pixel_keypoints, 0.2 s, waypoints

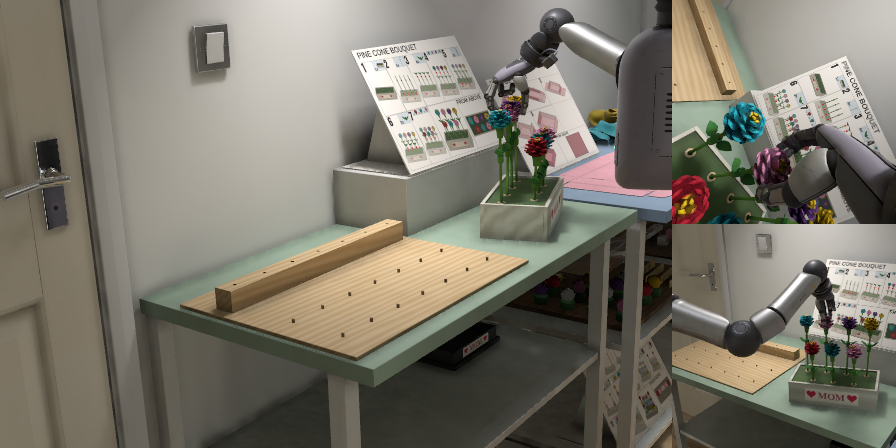R 369 -245 1860, 8 91 40, -94 -7 34, 47, tips 13 9 105, 20 68 106, 5 68 106, -8 34 52. Base. Camera 1311, -5 -96 -27

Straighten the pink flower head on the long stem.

R670246500687329500653328501t500497500i500503500m500503500r500500499 B500500500
